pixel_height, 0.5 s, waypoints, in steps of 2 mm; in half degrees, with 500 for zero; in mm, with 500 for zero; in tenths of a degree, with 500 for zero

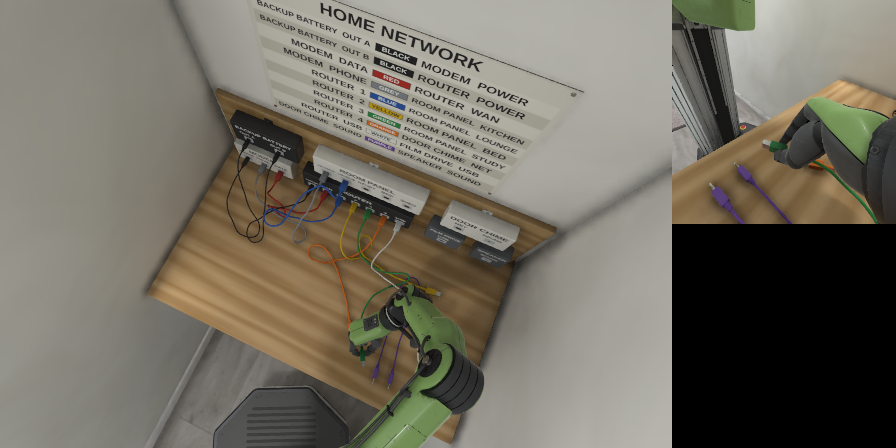R 61 1202 47, -4 90 -43, -100 -6 -4, 1, tips 16 35 124, 16 58 125, 7 45 63, -10 42 56. Base. Camera 2063, -1 95 31, 100 1 0

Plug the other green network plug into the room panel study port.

R362342442530483517499t502513496i502487496m500500500r500500500 B500500500
